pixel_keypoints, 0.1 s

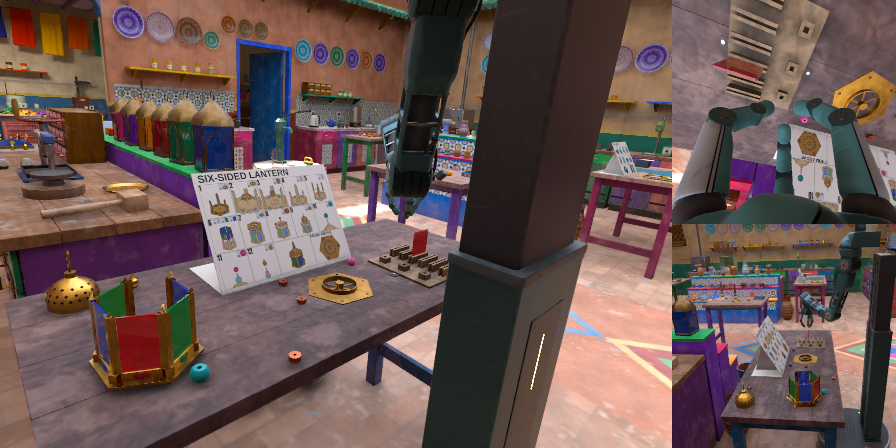R 199 -36 1161, -7 95 29, -86 9 -51, 27, tips 0 -22 153, 19 11 153, -19 11 152. Base. Camera 466, 6 -96 -29

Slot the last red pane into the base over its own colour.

R584418523584477518574478527t500499500i500500500m500500500 B500500500
